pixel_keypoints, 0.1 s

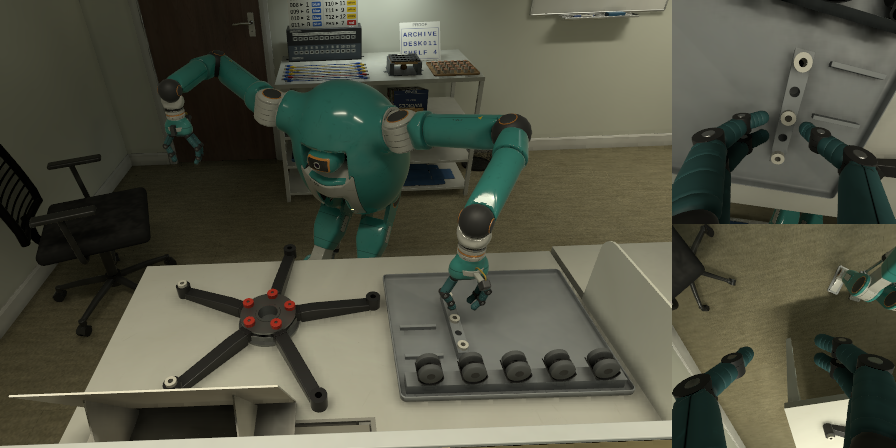R -515 -225 1561, 3 83 56, 99 6 -13, 67, tips 0 -43 145, 12 41 147, -12 42 147. L 302 188 1084, 4 83 56, -98 13 -13, 33, tips 0 25 146, 12 -25 147, -12 -24 146. Base. Camera 872, -3 -82 -56

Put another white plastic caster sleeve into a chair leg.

R342351500337400500363402500t500500500i500500500m500500500 L628557507612615510631614505t500500499i500500500m500500500 B500500500
